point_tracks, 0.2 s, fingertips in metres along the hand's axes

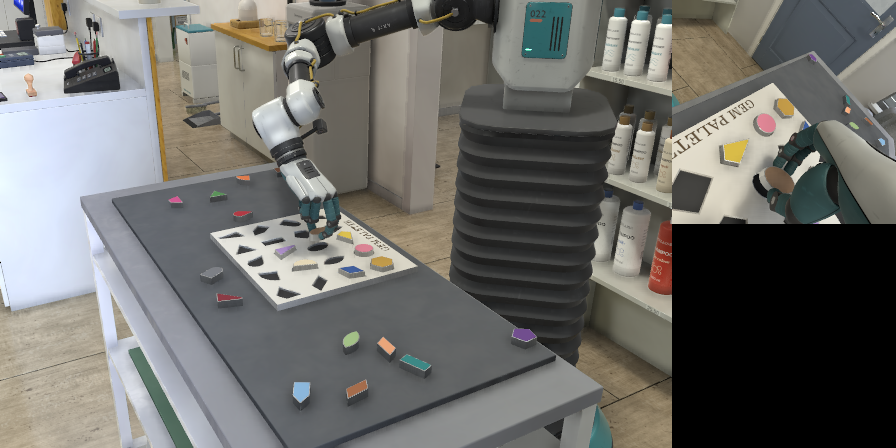R -33 10 1362, 0 91 41, 70 29 -65, 21, tips 15 29 124, 24 65 125, 6 66 125, -10 43 56, -22 42 51. Base. Camera 1426, 0 -91 -41
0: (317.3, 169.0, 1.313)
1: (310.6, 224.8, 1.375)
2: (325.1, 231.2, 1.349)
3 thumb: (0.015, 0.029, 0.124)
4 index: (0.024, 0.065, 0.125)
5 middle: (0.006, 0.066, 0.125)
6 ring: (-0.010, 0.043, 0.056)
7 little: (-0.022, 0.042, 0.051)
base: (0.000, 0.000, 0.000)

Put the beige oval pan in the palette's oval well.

0: (316.6, 172.2, 1.314)
1: (312.6, 228.9, 1.371)
2: (321.9, 233.1, 1.354)
3 thumb: (0.016, 0.040, 0.121)
4 index: (0.023, 0.059, 0.123)
5 middle: (0.006, 0.060, 0.123)
6 ring: (-0.011, 0.042, 0.056)
7 little: (-0.021, 0.041, 0.052)
